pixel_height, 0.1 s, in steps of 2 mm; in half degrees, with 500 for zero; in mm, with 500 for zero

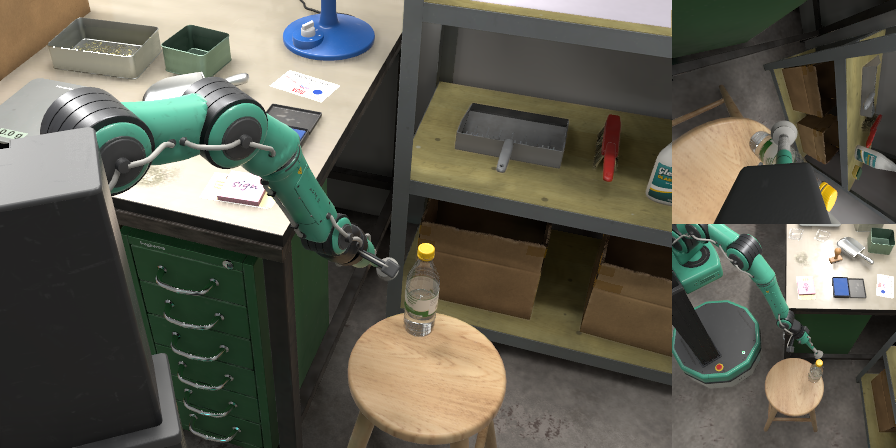R 94 1001 1022, 41 77 49, 43 -63 65, 40. Camera 1571, 0 66 75, 100 0 0

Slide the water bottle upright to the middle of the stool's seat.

R388281266498484497500
